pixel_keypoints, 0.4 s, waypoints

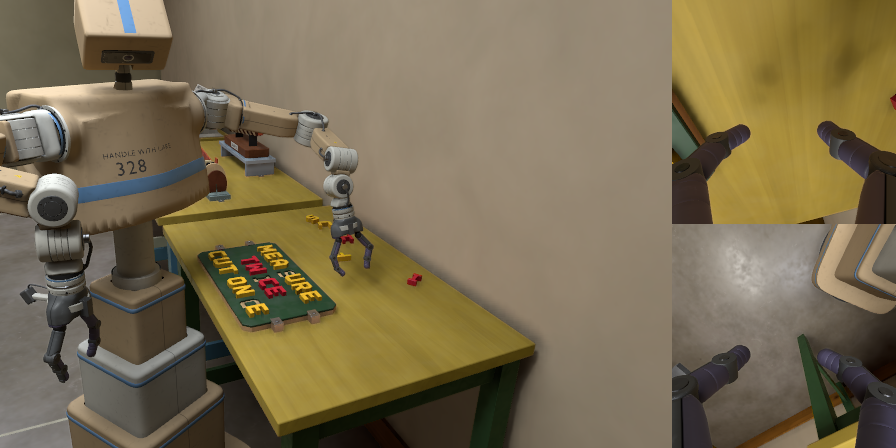R -464 247 967, -5 93 36, 21 -34 92, 59, tips 0 -38 146, 0 37 146. L 52 123 1518, 19 96 20, 92 -25 32, 59, tips 0 38 146, 0 -38 147. Base. Camera 701, 5 -93 -36

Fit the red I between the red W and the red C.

R234616500227723497257684503t500500500i500501500 L520501510535556519526568496t500500500i500500500 B500500500
